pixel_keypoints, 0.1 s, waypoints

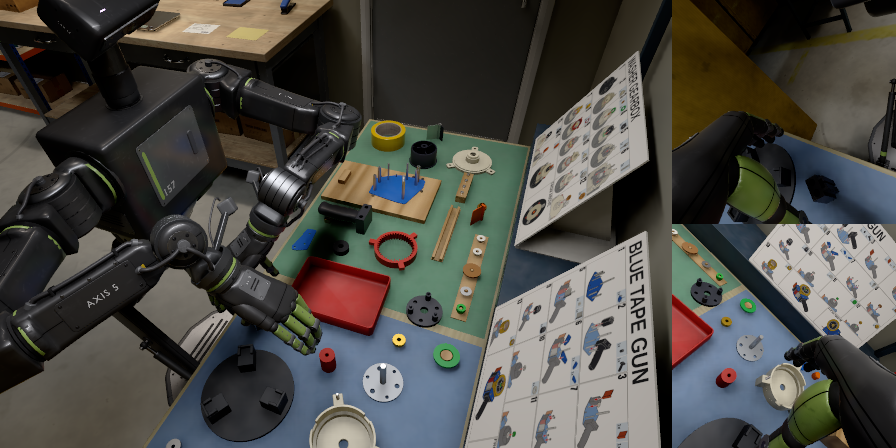R -89 163 703, 7 71 70, 97 12 -22, 96, tips 15 -12 123, 21 106 124, 4 106 125, -13 107 122, -28 104 102. L -173 116 847, 8 71 70, 87 -39 30, 96, tips 15 12 123, 21 -106 124, 4 -106 125, -13 -107 122, -28 -104 102. Base. Camera 799, -7 -71 -70

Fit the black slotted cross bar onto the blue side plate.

R432582501411643500479661501t500500500i500500500m500500500r500500500l500500500 L396526499438570500382609499 B499500500
